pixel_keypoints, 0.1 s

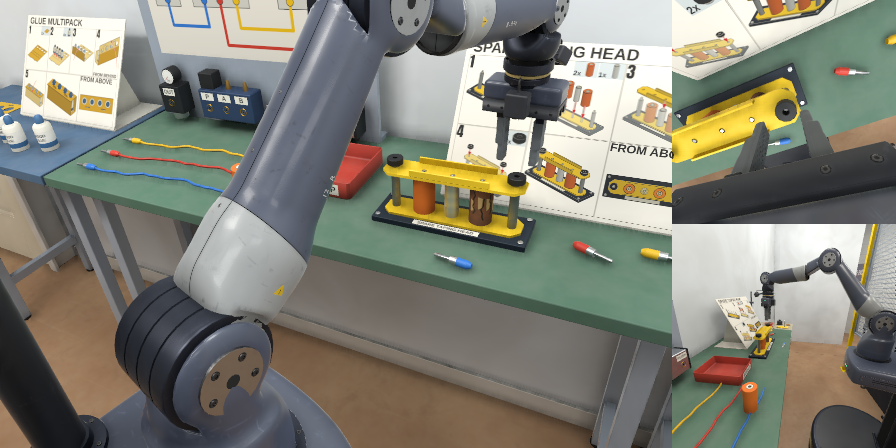R 288 -111 852, 8 83 56, 83 25 -49, 40. Camera 565, -9 -83 -56

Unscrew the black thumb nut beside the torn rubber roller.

R687308517661410515698421516
